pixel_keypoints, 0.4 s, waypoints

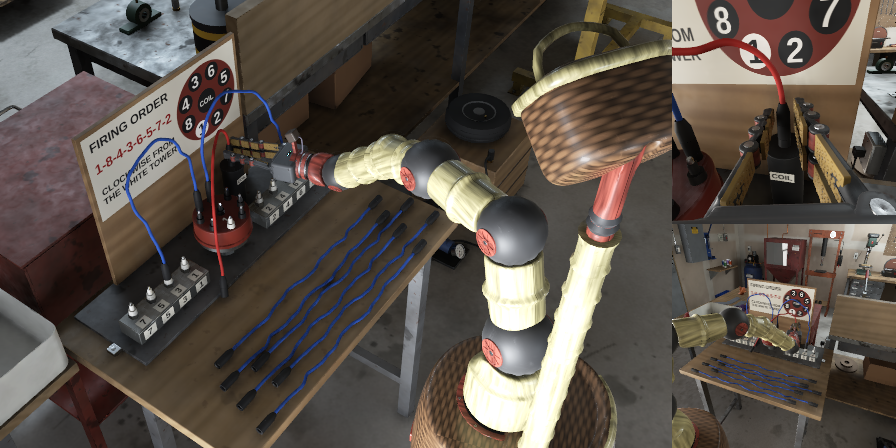R -244 -177 1973, -91 -21 35, 40 -64 65, 25. Base. Camera 1440, 0 -71 -70

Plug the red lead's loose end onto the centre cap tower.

R463404485413399486422382486 B500500500
